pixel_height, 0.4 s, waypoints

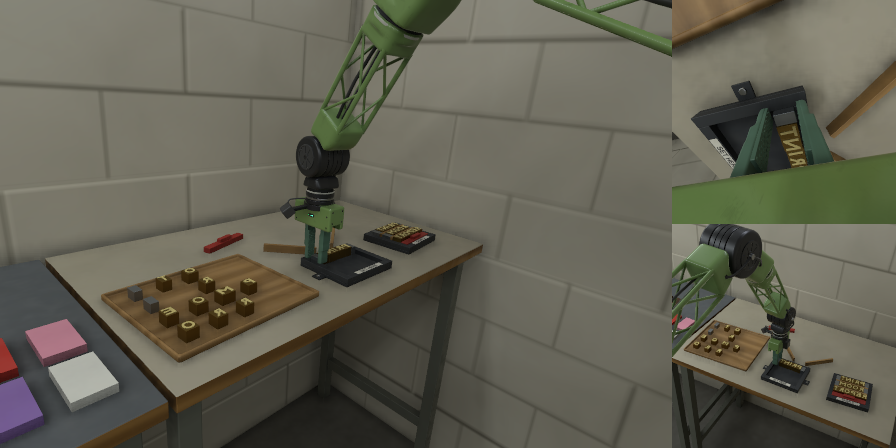R -17 376 893, 0 100 0, -74 0 68, 32. Base. Camera 395, 2 30 95, 100 -8 0

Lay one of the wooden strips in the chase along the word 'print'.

R315258022500500500508 B500500500
